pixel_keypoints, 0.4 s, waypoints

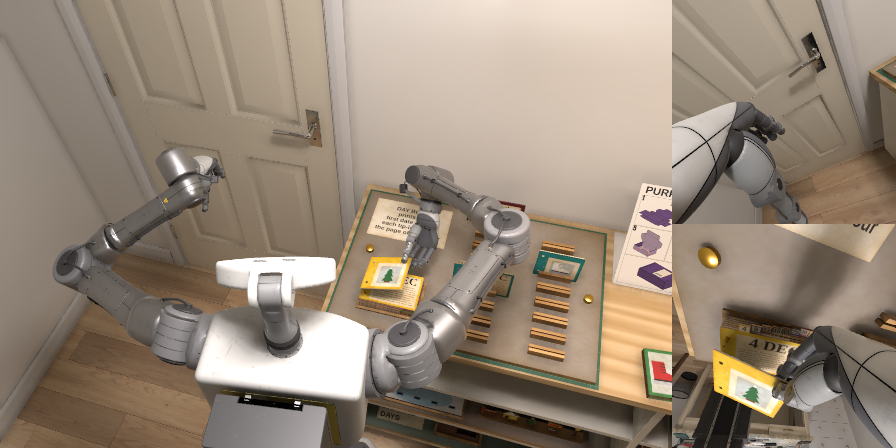R 191 99 1683, -53 73 -44, 34 66 67, 0, tips 18 46 134, 24 59 136, 7 59 135, -11 56 130. L -334 -91 1686, 6 63 78, -15 77 -61, 104, tips 9 10 133, 25 -112 135, 7 -113 135, -11 -113 131. Base. Camera 1523, -6 -63 -78

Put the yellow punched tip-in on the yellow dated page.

R587510506566556509568562510t501521491i499487494m500492496 B500500500
